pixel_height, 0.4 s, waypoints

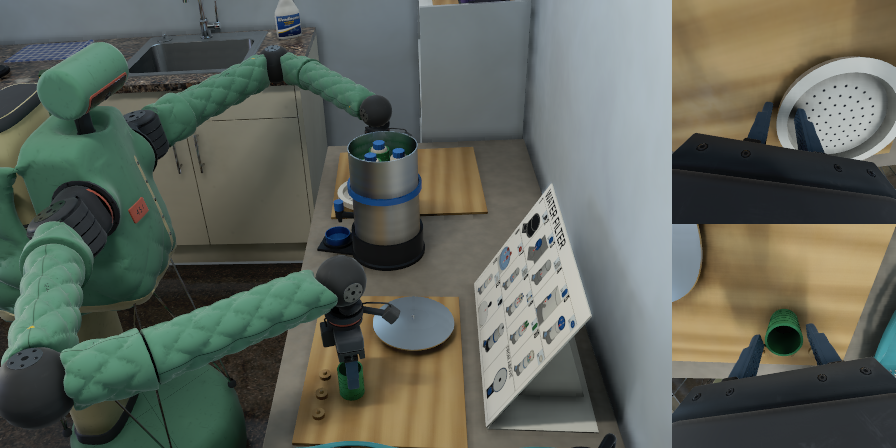R -51 918 945, 0 100 0, 16 0 -99, 60. L 48 953 1749, 0 100 0, -49 1 -87, 32. Base. Camera 984, -4 53 85, 100 8 0

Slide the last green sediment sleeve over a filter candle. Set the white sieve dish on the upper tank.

R349368066499500501481 L379177030499500501475 B500500500
